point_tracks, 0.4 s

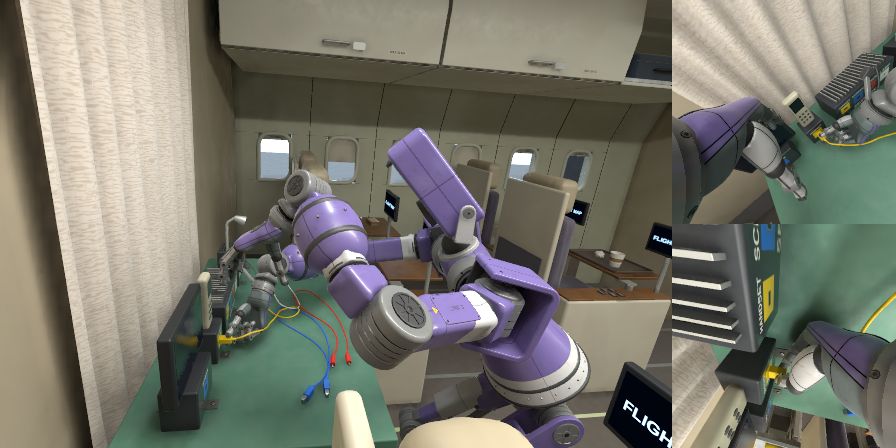R -259 277 845, -36 33 -87, 1 94 35, 0, tips 14 36 123, 16 57 126, 7 45 62, -10 43 56. L -168 114 728, -6 96 29, 100 8 -4, 96, tips 15 12 123, 21 -106 124, 4 -106 125, -13 -107 122. Base. Camera 569, 6 -96 -29
0: (256.3, 309.2, 0.950)
1: (228.6, 332.8, 0.842)
2: (229.6, 339.6, 0.849)
3: (0.014, 0.036, 0.123)
4: (0.016, 0.057, 0.126)
5: (0.007, 0.045, 0.062)
6: (-0.010, 0.043, 0.056)
10: (255.1, 222.5, 0.693)
11: (282.7, 279.3, 0.726)
12: (228.2, 274.8, 0.730)
13: (0.015, 0.012, 0.123)
14: (0.021, -0.106, 0.124)
15: (0.004, -0.106, 0.125)
16: (-0.013, -0.107, 0.122)
base: (0.000, 0.000, 0.000)

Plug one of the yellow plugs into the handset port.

0: (256.0, 309.4, 0.950)
1: (228.2, 332.3, 0.840)
2: (229.4, 340.5, 0.849)
3: (0.014, 0.033, 0.124)
4: (0.015, 0.060, 0.126)
10: (255.2, 222.5, 0.693)
11: (282.8, 279.2, 0.725)
12: (228.4, 274.8, 0.730)
